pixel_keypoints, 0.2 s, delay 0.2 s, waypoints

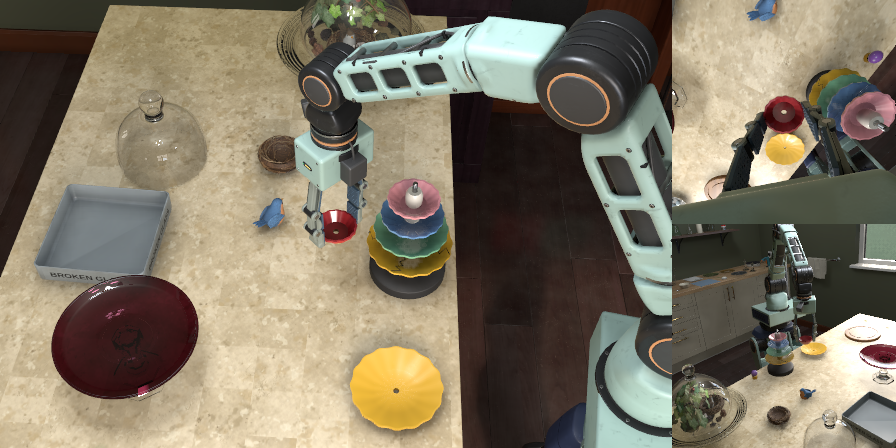R 0 -4 1250, 1 64 77, 77 -50 41, 61. Base. Camera 1143, 0 -64 -77

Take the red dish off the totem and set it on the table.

R454488534438581533476544531 B500500500
